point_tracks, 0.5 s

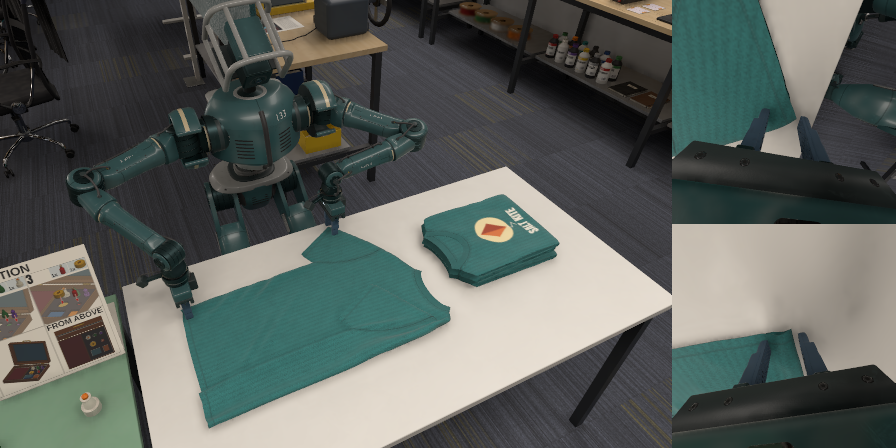R -412 233 1356, 1 75 66, -43 -60 68, 40. L -15 9 1607, 1 75 66, -43 -60 68, 40. Base. Camera 1084, -1 -75 -66
0: (176.1, 278.2, 1.276)
1: (188.4, 315.3, 1.336)
2: (183.4, 299.8, 1.376)
10: (330.0, 197.0, 1.528)
11: (326.7, 220.3, 1.628)
12: (334.4, 231.4, 1.587)
base: (0.000, 0.000, 0.000)

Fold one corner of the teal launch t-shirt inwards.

0: (176.5, 279.5, 1.280)
1: (188.7, 316.4, 1.339)
2: (183.8, 301.0, 1.380)
10: (330.0, 198.6, 1.532)
11: (326.8, 221.7, 1.632)
12: (334.5, 232.8, 1.591)
